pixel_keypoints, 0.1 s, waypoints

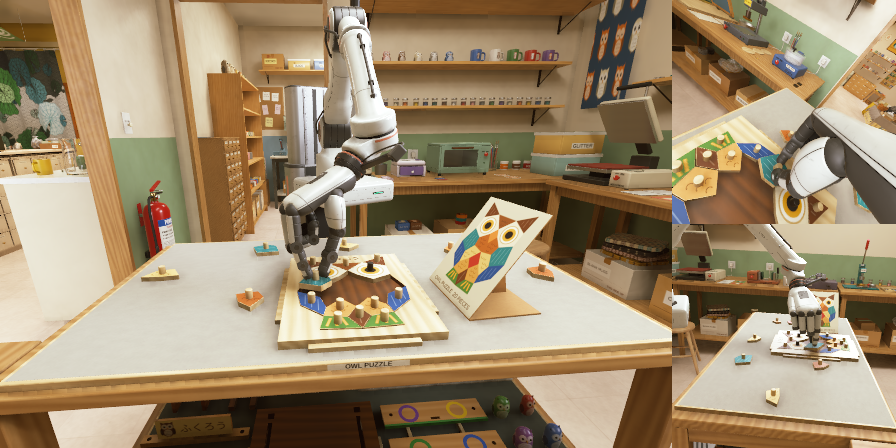R -41 81 575, 1 99 12, -94 5 -33, 1, tips 22 49 176, 23 79 179, 9 63 92, -14 60 81, -31 59 74. Base. Camera 1119, -1 -96 -27

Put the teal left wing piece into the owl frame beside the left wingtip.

R476472479480567497473569500t500507498i501494498m500500500r500500501l501500500 B500500500
